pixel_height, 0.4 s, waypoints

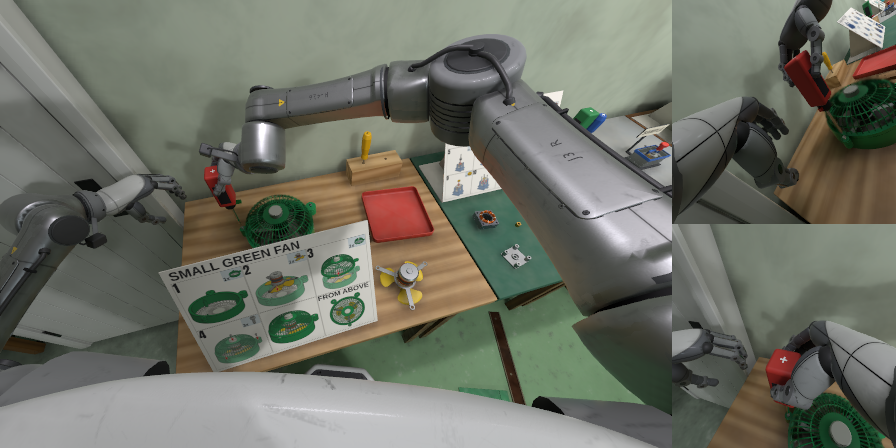R -287 472 442, -57 80 -17, -26 1 96, 36, tips 14 24 134, 25 76 135, 7 76 136, -11 76 132. L -416 527 409, 17 94 30, -46 35 -82, 57, tips 13 -15 134, 25 -88 135, 6 -89 135, -11 -89 131. Base. Head 5 56. Camera 729, 0 83 56, 100 0 0

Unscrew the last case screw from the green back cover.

R235173314500524500485t505542484i498476492m500486495r500493498 L190204202495522507502t500502500i500499500m500500500r500500500 B500500500 E500500
